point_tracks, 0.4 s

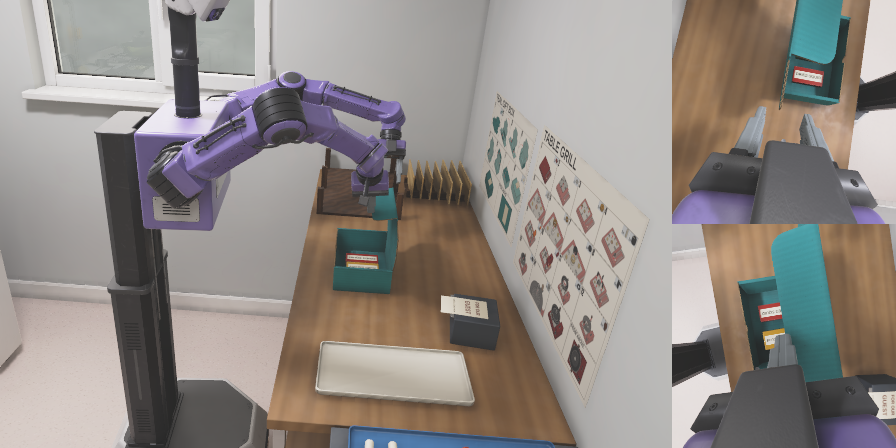R 96 -48 1506, 7 59 80, 100 -3 -6, 0. L 168 -142 1731, -5 99 -13, -100 -5 1, 50. Base. Camera 835, 6 -90 -43
0: (368.9, 176.6, 1.410)
1: (366.1, 205.6, 1.506)
2: (373.4, 205.4, 1.505)
10: (389.5, 141.3, 1.747)
11: (377.0, 177.6, 1.732)
12: (399.1, 178.6, 1.731)
base: (0.000, 0.000, 0.000)

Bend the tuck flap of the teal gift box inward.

0: (358.7, 171.8, 1.376)
1: (353.9, 201.9, 1.473)
2: (366.9, 201.4, 1.471)
10: (389.6, 141.3, 1.747)
11: (377.1, 177.6, 1.732)
12: (399.2, 178.7, 1.731)
